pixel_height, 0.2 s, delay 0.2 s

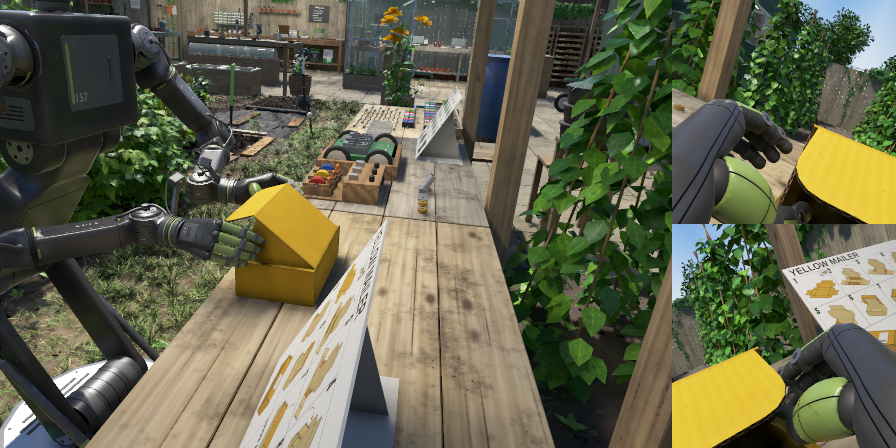R -131 399 885, 93 33 17, 32 -46 -83, 1, tips 17 38 125, 21 58 126, 4 49 125, -12 54 121, -27 50 110. L -88 398 1111, 73 34 -59, -68 45 -58, 46, tips 15 -16 124, 21 -78 126, 4 -77 126, -12 -78 122, -28 -80 109. Base. Camera 514, 2 37 93, 100 -5 0

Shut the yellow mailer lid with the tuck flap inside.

R255244112499499501499t494511496i499490496m500500499r500500500l500500500 L278191129500500500499t500500500i500500500m500500500r500500500l500500500 B500500500
